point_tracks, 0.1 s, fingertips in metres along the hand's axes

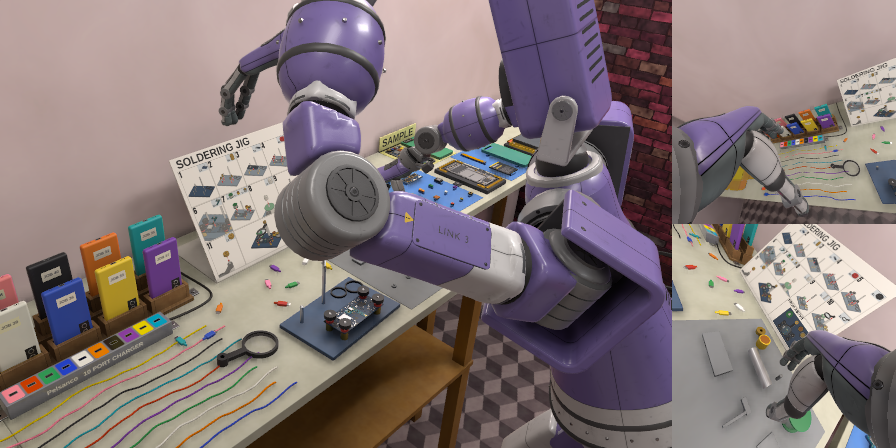R 121 -41 1621, -2 85 52, -99 -9 12, 62, tips 15 8 124, 24 85 126, 6 86 125, -10 40 66. L -87 -148 886, -3 85 52, 94 20 -27, 96, tips 15 12 123, 21 -106 124, 4 -106 125, -13 -107 122. Base. Camera 877, 3 -85 -52
0: (384.8, 165.4, 1.559)
1: (397.9, 208.7, 1.616)
2: (366.2, 205.8, 1.626)
3 thumb: (0.015, 0.008, 0.124)
4 index: (0.024, 0.085, 0.126)
5 middle: (0.006, 0.086, 0.125)
6 ring: (-0.010, 0.040, 0.066)
10: (270.8, 32.1, 0.823)
11: (311.4, 124.5, 0.870)
12: (236.2, 112.0, 0.902)
13 thumb: (0.015, 0.012, 0.123)
14 index: (0.021, -0.106, 0.124)
15 middle: (0.004, -0.106, 0.125)
16 ring: (-0.013, -0.107, 0.122)
base: (0.000, 0.000, 0.000)

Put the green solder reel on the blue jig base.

0: (387.9, 159.9, 1.602)
1: (400.6, 201.5, 1.663)
2: (369.6, 200.3, 1.666)
10: (270.5, 32.1, 0.823)
11: (311.1, 124.4, 0.870)
12: (235.9, 112.0, 0.902)
